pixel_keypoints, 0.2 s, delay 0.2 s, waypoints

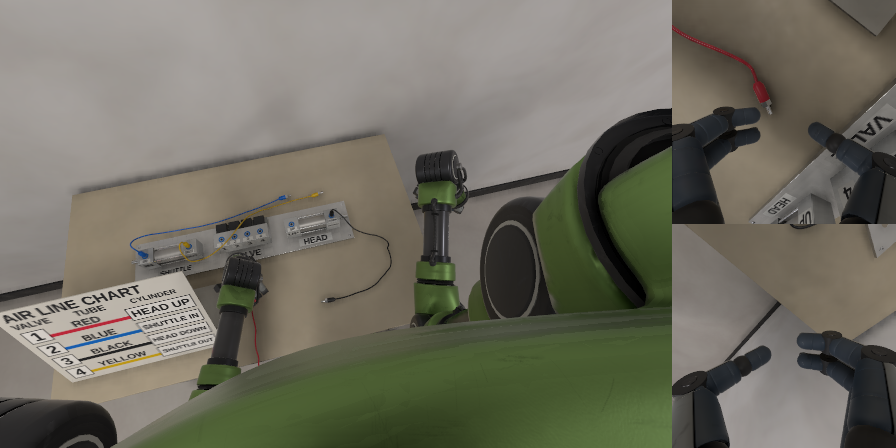R 271 -66 877, -2 7 100, -88 -48 2, 25, tips 0 -21 130, 12 21 130, -12 20 130. L -245 175 941, 7 47 88, -62 -67 41, 47, tips 0 33 131, 12 -31 131, -12 -31 131. Base. Head -19 67. Camera 1822, 0 -40 -92

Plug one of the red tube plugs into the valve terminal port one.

R611453500603470500587457500t500500500i500500500m500500500 L404563492414575488422594496t500489498i500509499m500505499 B500500500 E500496
